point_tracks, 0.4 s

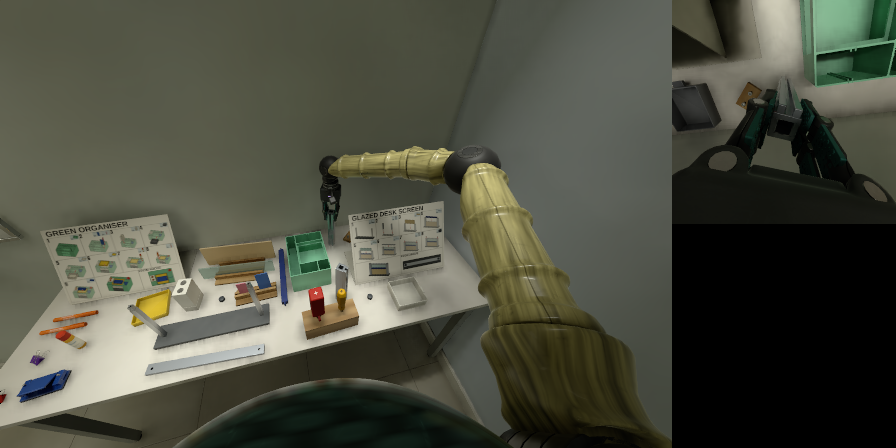R -22 -43 1008, 0 75 66, -98 -12 14, 30. Base. Camera 825, 0 -75 -66
0: (329.8, 190.8, 0.929)
1: (335.6, 214.0, 1.005)
2: (324.8, 212.8, 1.012)
base: (0.000, 0.000, 0.000)

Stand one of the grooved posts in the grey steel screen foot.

0: (328.8, 172.0, 0.867)
1: (331.7, 197.9, 0.945)
2: (326.9, 197.3, 0.948)
